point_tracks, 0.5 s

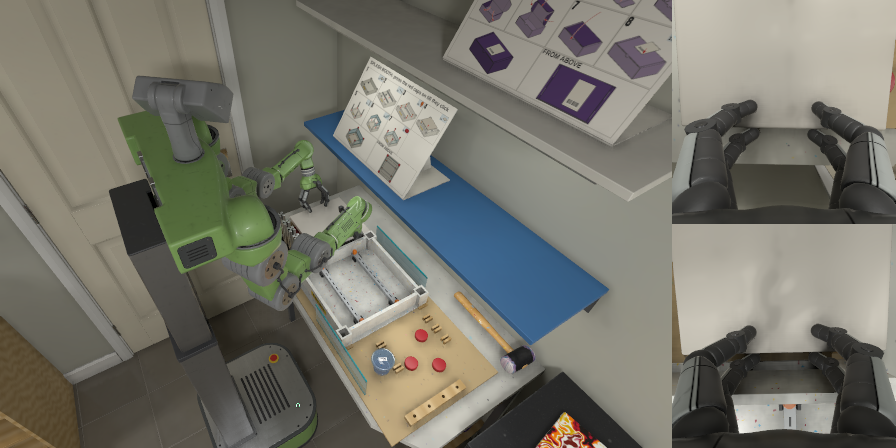R 34 62 1624, -18 45 88, 86 -36 36, 60, tips 18 -38 146, 18 38 146, -18 38 146, -18 -38 146. L -89 -81 1770, 18 88 44, -86 36 -36, 60, tips 18 38 147, 18 -38 146, -18 -38 147, -18 38 147. Base. Camera 1240, 0 -71 -70
0: (349.8, 225.3, 1.519)
1: (334.9, 242.1, 1.609)
2: (351.8, 234.7, 1.638)
3: (0.018, -0.038, 0.146)
4: (0.018, 0.038, 0.146)
5: (-0.018, 0.038, 0.146)
6: (-0.018, -0.038, 0.146)
10: (309.3, 179.5, 1.717)
11: (307.0, 207.8, 1.755)
12: (322.8, 201.5, 1.784)
13: (0.018, 0.038, 0.147)
14: (0.018, -0.038, 0.146)
15: (-0.018, -0.038, 0.147)
16: (-0.018, 0.038, 0.147)
base: (0.000, 0.000, 0.000)

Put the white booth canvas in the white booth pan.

0: (348.3, 222.4, 1.510)
1: (333.3, 239.5, 1.601)
2: (350.4, 232.1, 1.630)
4: (0.018, 0.038, 0.147)
6: (-0.018, -0.038, 0.147)
10: (308.8, 177.7, 1.705)
11: (306.5, 206.2, 1.742)
12: (322.5, 200.0, 1.771)
14: (0.018, -0.038, 0.147)
